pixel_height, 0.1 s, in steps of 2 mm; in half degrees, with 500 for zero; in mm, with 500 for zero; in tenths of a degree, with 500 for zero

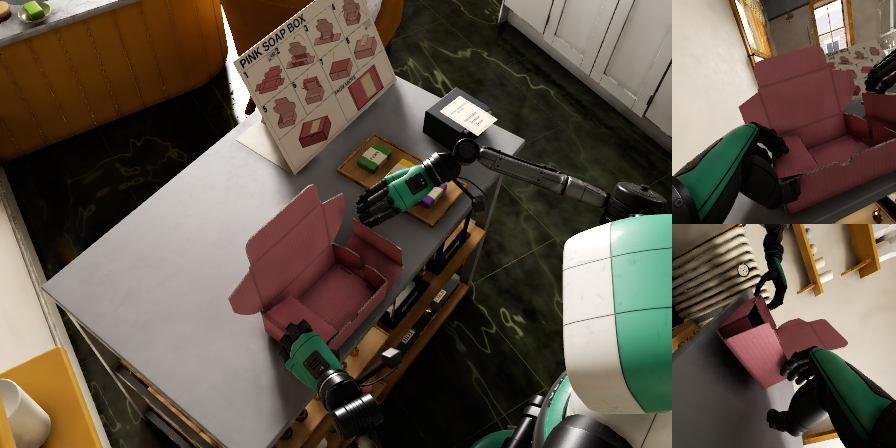R 75 1071 808, -61 79 9, -60 -38 -71, 51, tips 15 14 124, 21 80 125, 4 80 125, -13 80 122, -27 82 110. L -46 1086 530, -3 82 57, 71 42 -57, 45, tips 15 -17 125, 21 -76 125, 4 -77 125, -14 -74 121, -28 -80 109. Base. Camera 1904, -1 81 59, 100 1 0

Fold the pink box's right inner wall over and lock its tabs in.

R370218422518504501501t500500500i500500500m500500500r500500500l500500500 L317345399497501494485t498496499i500500500m499503500r502511500l500500500
